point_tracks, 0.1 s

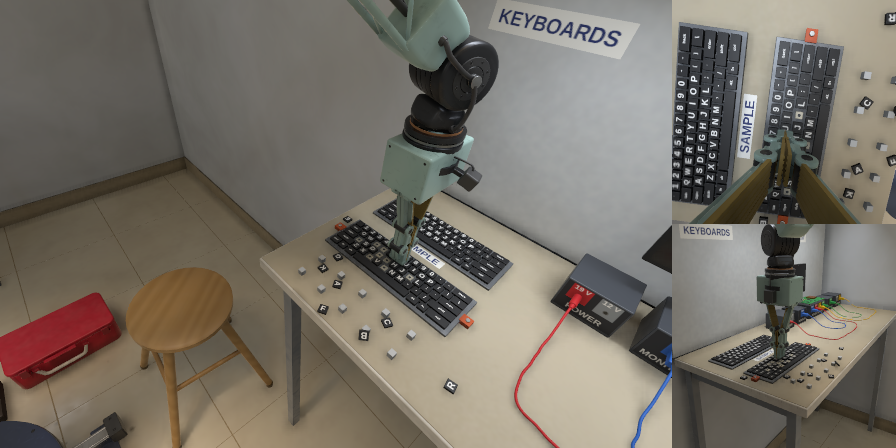R 126 54 665, -7 76 65, -72 41 -56, 0. Base. Camera 495, 8 -76 -65
0: (413.4, 201.3, 0.588)
1: (403.0, 248.3, 0.671)
2: (396.6, 252.9, 0.660)
base: (0.000, 0.000, 0.000)

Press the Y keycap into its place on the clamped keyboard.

0: (410.8, 210.3, 0.601)
1: (400.9, 255.4, 0.684)
2: (394.5, 260.1, 0.673)
